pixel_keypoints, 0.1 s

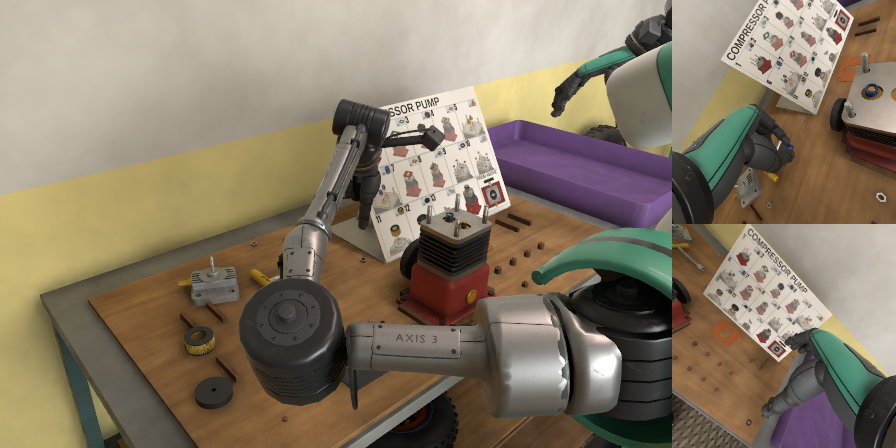R 476 -203 1041, -1 89 46, -77 -30 56, 96, tips 15 -12 123, 21 106 124, 4 106 125, -13 107 122, -28 104 102. L 45 -11 914, -2 88 47, 0 47 -88, 2, tips 15 -34 124, 16 -57 126, 6 -45 63, -10 -42 56, -22 -42 51. Base. Camera 578, 1 -89 -46

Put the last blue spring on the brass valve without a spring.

R763241500t500500501i500500500m500501500r500500500 L552370440548482445548475441t501488496i502511495m500501500r500501501l500500500 B500500500
